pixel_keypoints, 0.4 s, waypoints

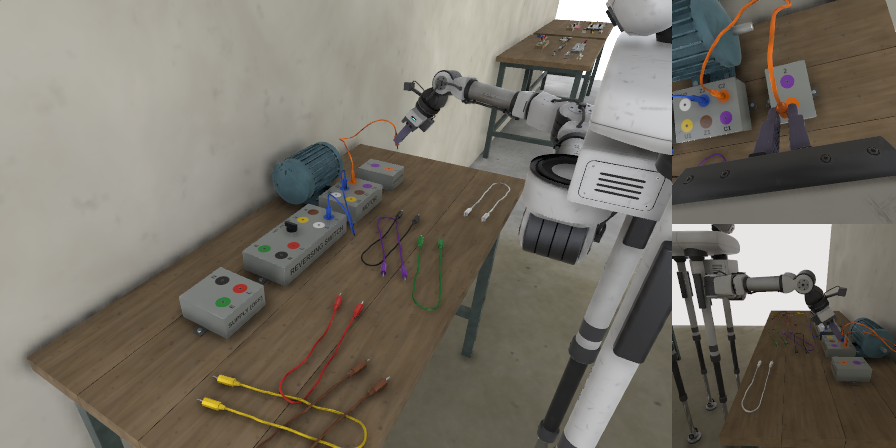R 195 -262 1361, -49 55 68, 52 -44 73, 12. Base. Camera 646, 0 -86 -52

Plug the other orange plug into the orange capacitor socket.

R583357528554391530557387523 B501500500
